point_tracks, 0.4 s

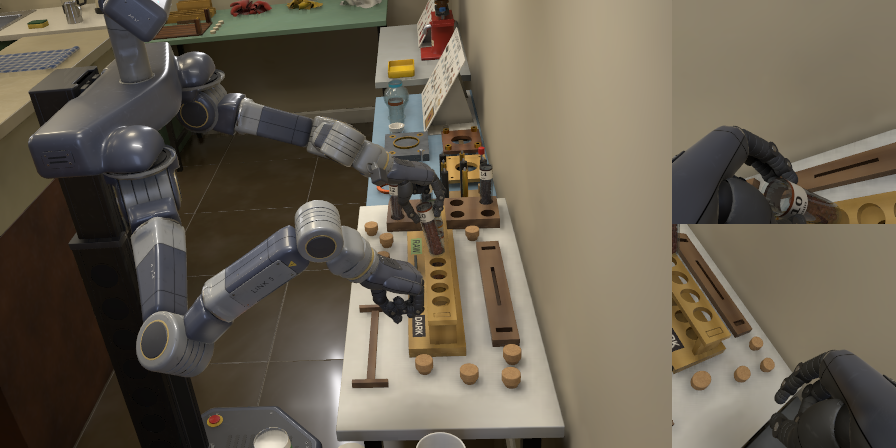R 100 151 1147, 11 86 50, 93 -26 24, 0, tips 17 47 121, 21 73 125, 5 33 83, -10 40 66, -21 39 59. L 183 -23 1432, 30 80 53, -92 39 -7, 25, tips 15 -25 124, 24 -64 125, 6 -65 125, -10 -42 56, -22 -41 51. Base. Camera 929, -11 -86 -50
0: (391.4, 254.4, 1.087)
1: (391.4, 318.4, 1.144)
2: (402.7, 314.7, 1.149)
3: (0.017, 0.047, 0.121)
4: (0.021, 0.073, 0.125)
5: (0.005, 0.033, 0.083)
6: (-0.010, 0.040, 0.066)
7: (-0.021, 0.039, 0.059)
10: (411.1, 161.7, 1.368)
11: (415.5, 216.0, 1.430)
12: (435.5, 207.3, 1.433)
13: (0.015, -0.025, 0.124)
14: (0.024, -0.064, 0.125)
15: (0.006, -0.065, 0.125)
16: (-0.010, -0.042, 0.056)
17: (-0.022, -0.041, 0.051)
base: (0.000, 0.000, 0.000)

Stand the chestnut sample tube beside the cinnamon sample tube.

0: (391.3, 254.3, 1.087)
1: (391.1, 318.5, 1.144)
2: (402.7, 314.7, 1.149)
3: (0.015, 0.048, 0.121)
5: (0.005, 0.033, 0.082)
6: (-0.010, 0.041, 0.066)
10: (411.3, 168.3, 1.377)
11: (419.1, 220.7, 1.439)
12: (432.6, 214.9, 1.441)
13: (0.015, -0.037, 0.121)
14: (0.023, -0.059, 0.124)
15: (0.006, -0.059, 0.124)
16: (-0.011, -0.042, 0.056)
17: (-0.021, -0.040, 0.052)
